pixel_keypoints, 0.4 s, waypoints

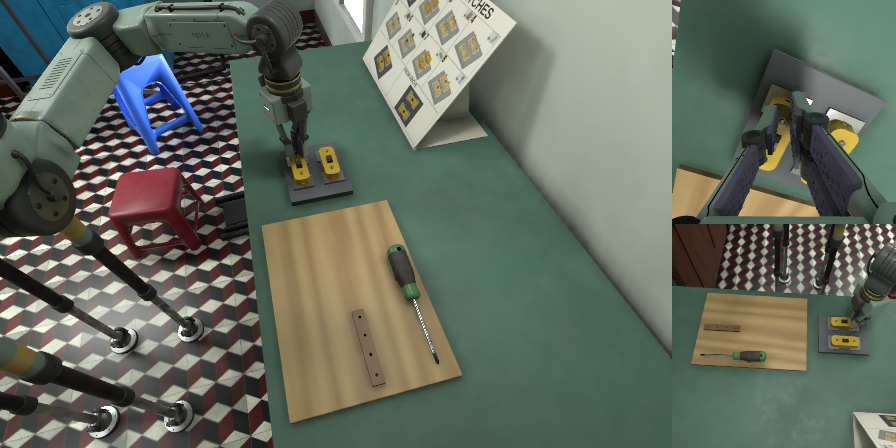R -89 -162 732, 3 59 81, 80 -50 34, 12. Camera 552, -2 -59 -81

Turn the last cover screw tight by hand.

R449315499455392500460385499
